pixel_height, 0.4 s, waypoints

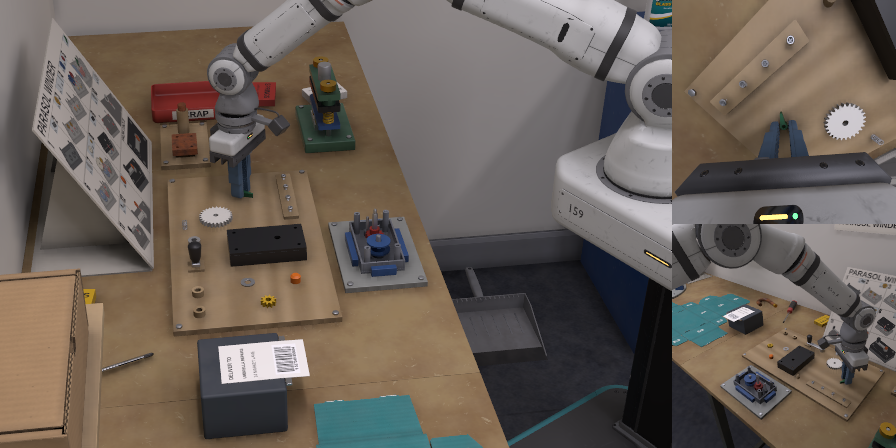R -162 1004 1669, 1 100 0, -43 0 -90, 13. Base. Camera 1020, 0 54 84, 100 0 0

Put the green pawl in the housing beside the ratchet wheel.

R240184020500500500494 B500500500
